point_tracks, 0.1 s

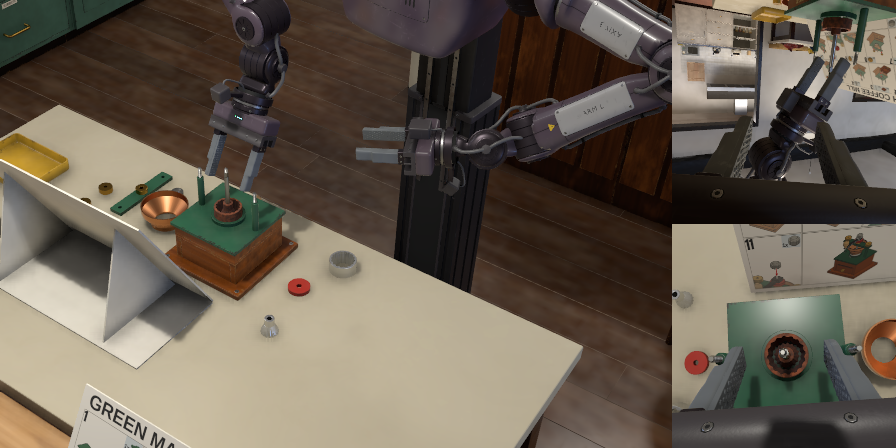R -185 -82 1709, -31 92 23, -83 -38 42, 66. L 53 -138 1705, -97 -6 22, -21 61 -76, 53. Base. Camera 1200, 3 -77 -63
0: (247.8, 109.6, 1.682)
1: (247.5, 184.5, 1.691)
2: (208.6, 166.7, 1.727)
10: (434.9, 145.8, 1.678)
11: (361.6, 154.6, 1.677)
12: (369.4, 131.4, 1.732)
base: (0.000, 0.000, 0.000)

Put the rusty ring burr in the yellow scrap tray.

0: (247.9, 123.4, 1.700)
1: (247.7, 197.5, 1.709)
2: (209.3, 179.8, 1.746)
10: (434.9, 145.6, 1.679)
11: (361.6, 154.4, 1.678)
12: (369.4, 131.3, 1.733)
